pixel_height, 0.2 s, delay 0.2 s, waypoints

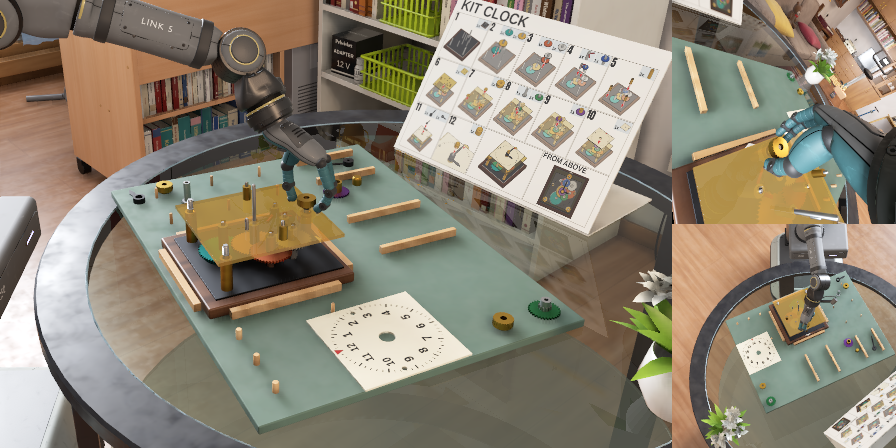R -25 551 1050, -1 100 0, 85 1 -52, 33, tips 12 16 104, 20 62 105, 6 62 105. Base. Camera 649, 1 49 87, 100 -3 0

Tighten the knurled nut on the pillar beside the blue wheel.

R305198098500385499501t500500500i500500500m500500500 B500500500
